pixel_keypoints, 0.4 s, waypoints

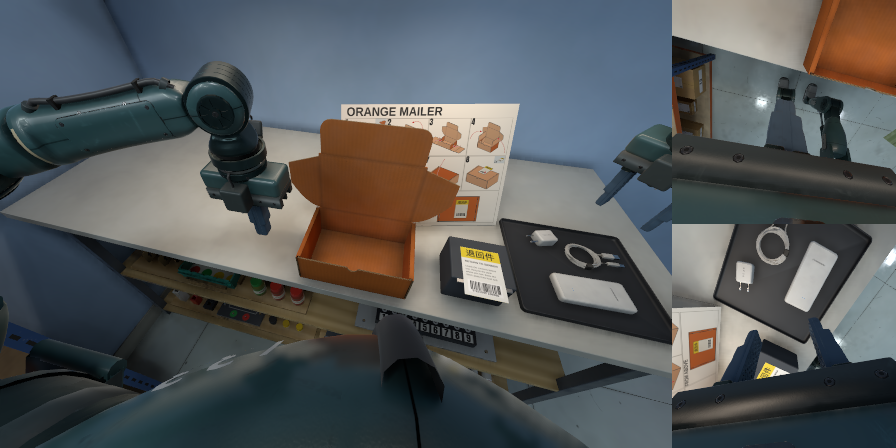R 477 -23 407, 15 62 77, 44 65 -61, 56. L -125 4 427, 0 67 74, 98 16 -15, 0. Base. Camera 508, 0 -67 -74

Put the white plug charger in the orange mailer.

R768416898722465802746501824 L408414501433503500420501501 B500500500
